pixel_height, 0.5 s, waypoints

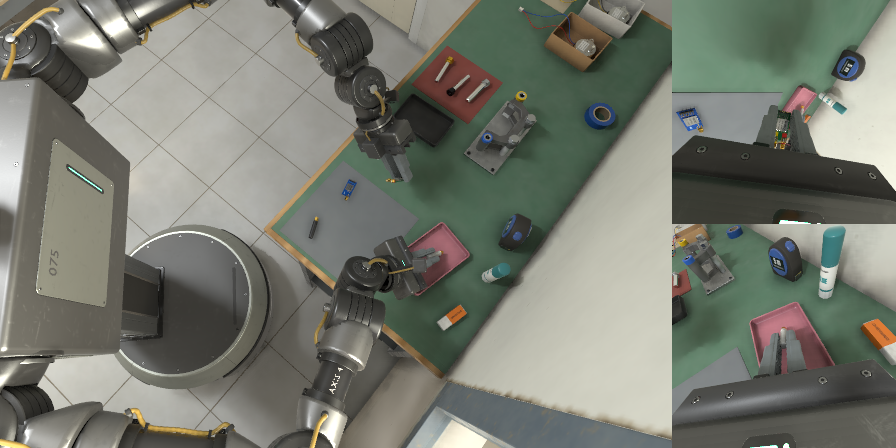R 200 870 191, 76 55 35, 41 1 -91, 9. L 139 816 352, 45 74 -50, 67 -65 -36, 19. Camera 908, 0 96 29, 100 0 0

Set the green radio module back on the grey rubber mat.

R429256029500501500511 L400173092500500500481
